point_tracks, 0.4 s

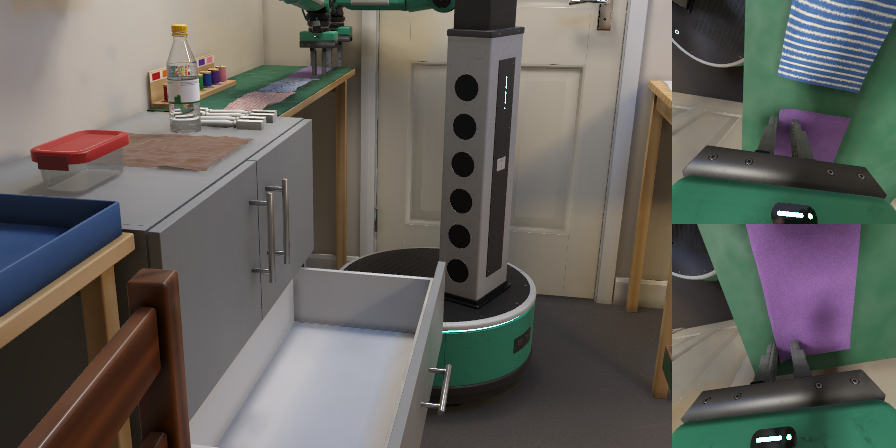R -4 -536 2558, 0 95 32, -97 -8 22, 20. L -52 -472 2371, 0 95 31, -97 -7 22, 20. Base. Camera 1127, 0 -95 -32
0: (333.6, 25.5, 2.520)
1: (339.5, 62.6, 2.554)
2: (327.8, 62.3, 2.563)
10: (317.8, 30.6, 2.333)
11: (312.0, 70.3, 2.375)
12: (324.4, 70.6, 2.366)
base: (0.000, 0.000, 0.000)

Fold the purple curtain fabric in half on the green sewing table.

0: (336.4, 25.6, 2.518)
1: (344.3, 62.9, 2.550)
2: (328.6, 62.4, 2.562)
10: (320.8, 30.6, 2.330)
11: (312.8, 70.3, 2.374)
12: (329.6, 70.7, 2.362)
base: (0.000, 0.000, 0.001)
